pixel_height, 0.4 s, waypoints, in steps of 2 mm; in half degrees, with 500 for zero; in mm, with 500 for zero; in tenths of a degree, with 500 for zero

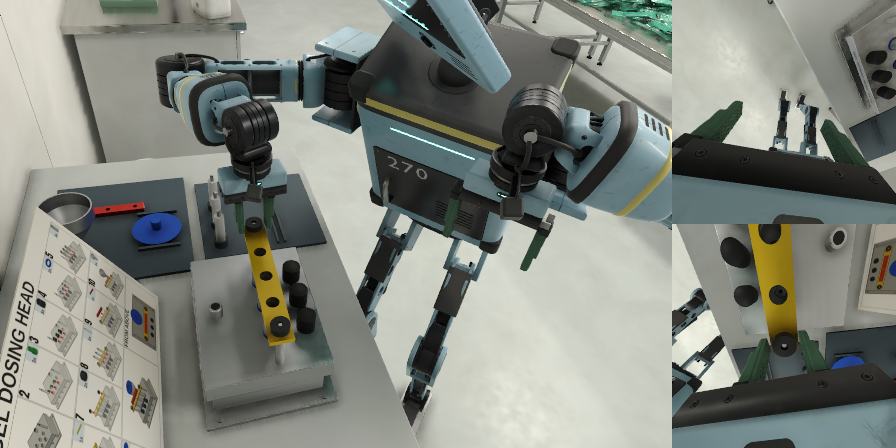R -100 624 708, 1 100 -1, -92 0 -39, 41. L 267 491 542, 1 100 1, -86 0 52, 110. Base. Camera 1612, 6 65 75, 100 -8 0

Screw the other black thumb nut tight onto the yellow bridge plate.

R253222494499395502500 L486243561 B500500500
